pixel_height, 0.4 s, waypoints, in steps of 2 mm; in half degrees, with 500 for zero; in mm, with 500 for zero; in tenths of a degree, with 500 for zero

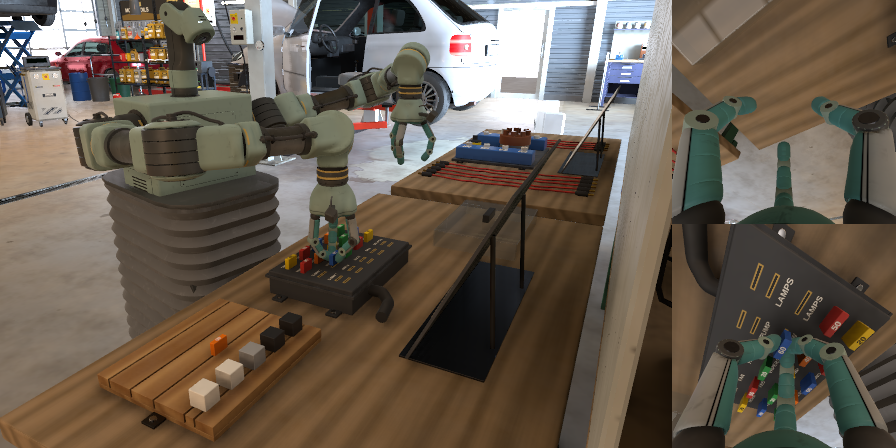R -8 404 925, 0 100 0, -85 0 52, 3, tips 0 -12 144, 5 7 143, -4 7 143. L 187 293 1321, 0 100 0, -49 0 -87, 71, tips 0 43 146, 37 -22 146, -37 -22 146. Base. Camera 1334, 0 34 94, 100 1 0

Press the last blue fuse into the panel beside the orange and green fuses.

R333260459500500501543t500534473i466476459m535475457 L407155521500500500501i500500500m500500500 B500500500
